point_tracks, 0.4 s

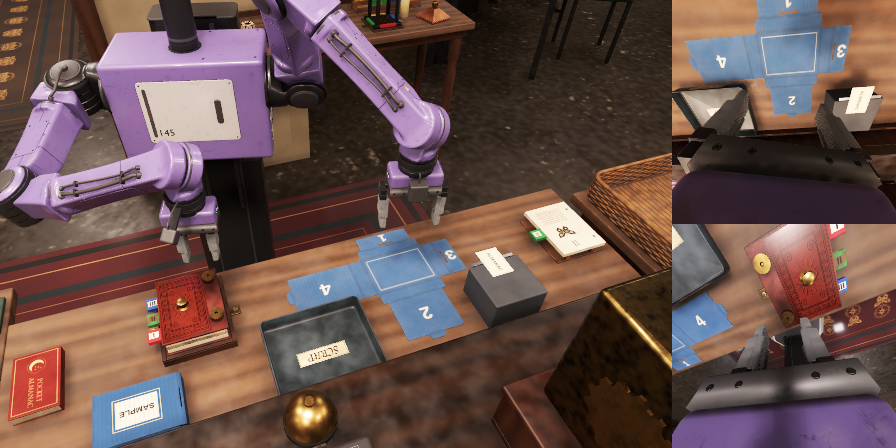R -261 55 965, 1 72 69, -100 7 -6, 45. L 142 -13 977, 0 72 69, 100 -5 5, 94. Base. Camera 869, 0 -72 -69
0: (186.7, 205.2, 0.882)
1: (217.0, 250.2, 0.967)
2: (182.9, 252.8, 0.963)
10: (414.6, 167.3, 0.894)
11: (436.8, 215.0, 0.980)
12: (379.0, 218.0, 0.974)
base: (0.000, 0.000, 0.000)

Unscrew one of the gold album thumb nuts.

0: (191.9, 214.7, 0.900)
1: (216.9, 264.8, 0.973)
2: (191.8, 254.0, 0.993)
10: (414.6, 167.3, 0.893)
11: (436.8, 214.9, 0.979)
12: (379.0, 217.9, 0.974)
